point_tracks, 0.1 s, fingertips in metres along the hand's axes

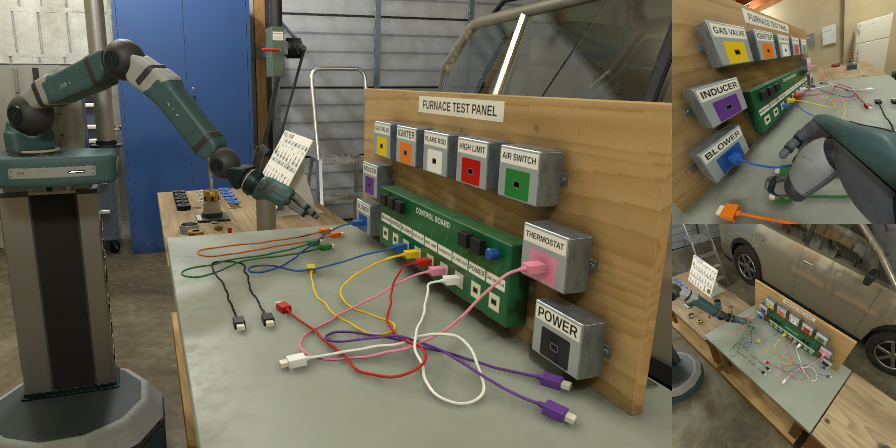R -63 -27 1395, 72 52 46, 42 21 -88, 19, tips 15 23 124, 15 71 125, 6 43 74. Base. Camera 395, 0 -97 -24
0: (269.9, 184.1, 1.340)
1: (305.5, 210.1, 1.412)
2: (311.6, 213.2, 1.378)
3 thumb: (0.015, 0.023, 0.124)
4 index: (0.015, 0.071, 0.125)
5 middle: (0.006, 0.043, 0.074)
base: (0.000, 0.000, 0.000)

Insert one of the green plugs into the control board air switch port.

0: (261.6, 184.7, 1.327)
1: (291.8, 217.0, 1.401)
2: (298.3, 220.4, 1.367)
3 thumb: (0.015, 0.024, 0.124)
4 index: (0.015, 0.071, 0.126)
5 middle: (0.006, 0.044, 0.073)
